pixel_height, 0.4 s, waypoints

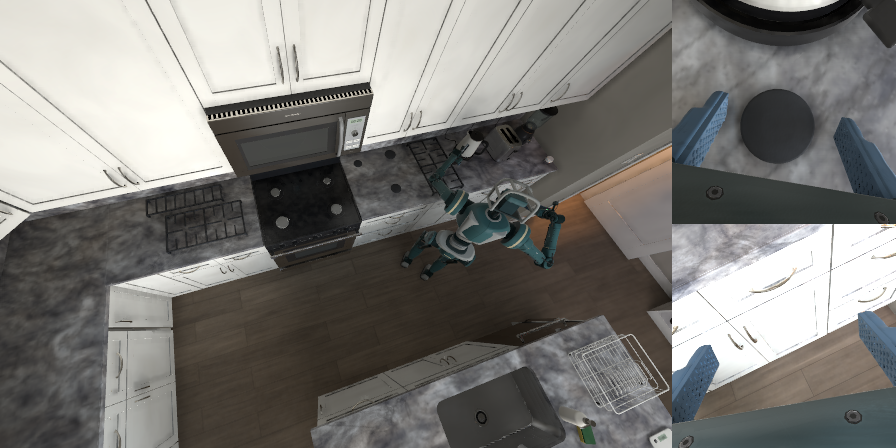R 1558 1523 825, -2 64 77, 100 0 2, 110. L 1158 1700 1359, 44 84 31, 57 1 -82, 84. Base. Camera 1722, 6 92 39, 100 -6 0

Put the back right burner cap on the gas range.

R532206198 L454160015501500499500 B500500500
